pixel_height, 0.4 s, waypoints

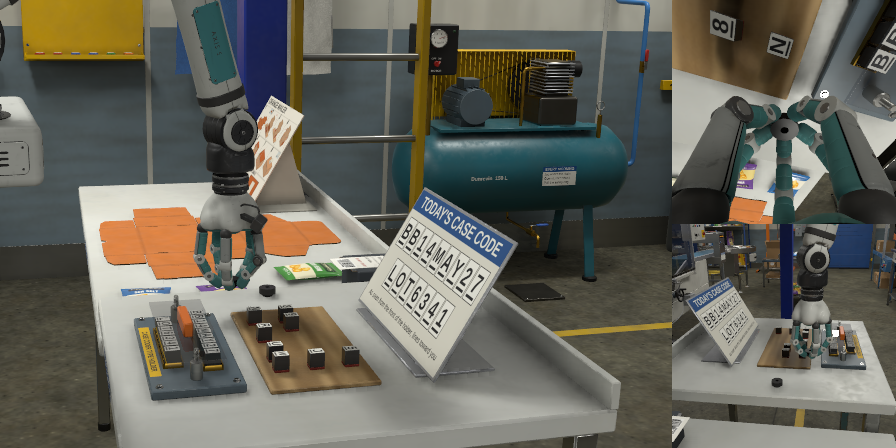R -162 507 1607, 0 100 0, -93 0 37, 24, tips 0 -19 146, 19 -6 145, 12 16 146, -12 17 146, -18 -6 146. Base. Camera 563, 1 25 97, 100 -2 0

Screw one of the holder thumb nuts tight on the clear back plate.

R186279072499431499485t500509495i490504495m492489493r507490494l512503494 B500500500
